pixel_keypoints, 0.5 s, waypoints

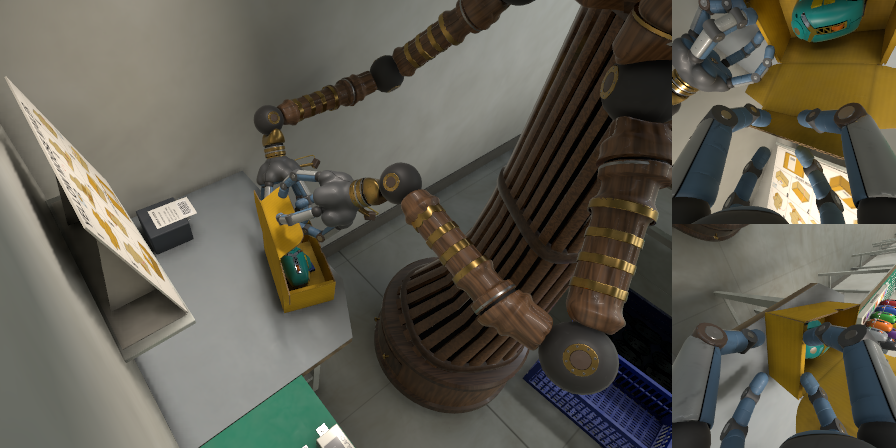R -133 -11 1244, 18 97 13, -47 20 -86, 76, tips 0 -48 179, 48 0 179, 0 48 179, -47 0 179. L -100 -31 1013, -80 17 58, 37 89 26, 62, tips 0 39 179, 38 1 179, 0 -42 178, -38 -1 179. Base. Camera 1808, 6 -66 -75

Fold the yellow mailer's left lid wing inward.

R444433503460490499445499510t500500500i494492499m495494500r500500500 L521465462487510470473450478t500508500i510499500m500494501r490501500 B500500500
